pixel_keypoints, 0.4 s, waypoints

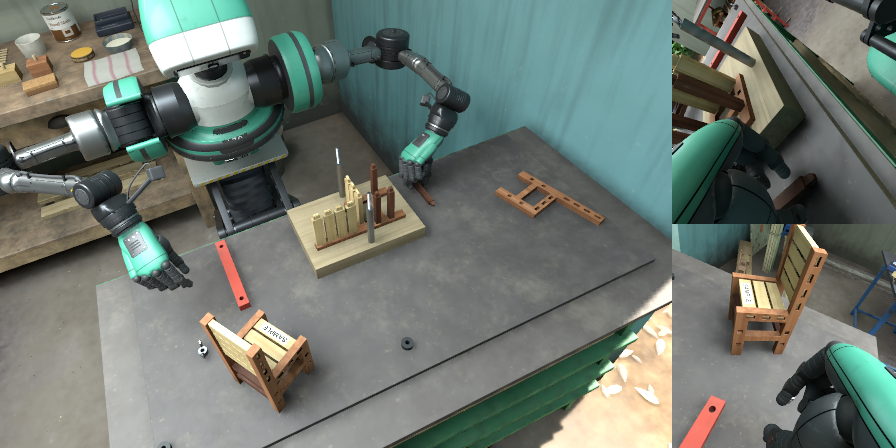R -292 100 892, 39 53 75, 39 65 -65, 10, tips 15 29 124, 15 64 125, 6 43 74, -10 40 66, -21 39 60. L 207 -106 1169, 18 82 55, 92 -34 20, 15, tips 15 -25 125, 15 -68 125, 6 -43 74, -10 -40 66, -22 -39 59. Base. Camera 843, -9 -67 -74

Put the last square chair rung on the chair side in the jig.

R306530500348565502351586498t500500500i500500500m500500500r500500500l500500500 L575374503587435503573443502t500500500i500500500m500500500r500500500l500500500 B500500500
